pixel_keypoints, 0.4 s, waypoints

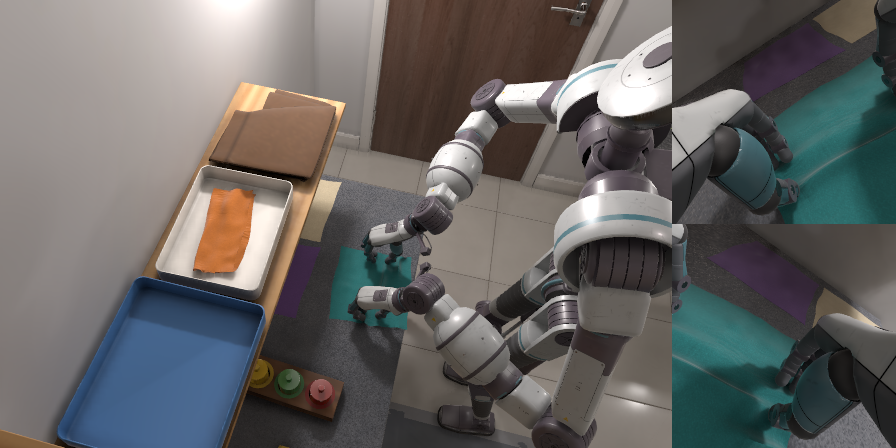R 136 103 1768, -5 60 80, -98 -20 9, 24, tips 22 36 153, 30 80 154, 6 81 154. L 100 252 1660, -4 54 84, 98 19 -7, 23, tips 22 -36 153, 30 -80 155, 6 -80 155. Base. Camera 1522, 4 -58 -82

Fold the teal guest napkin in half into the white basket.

R548516504552553503534548504t500500500i500500500m500500500 L538605504542635503525630504t500501500i500500500m500500500 B500500500
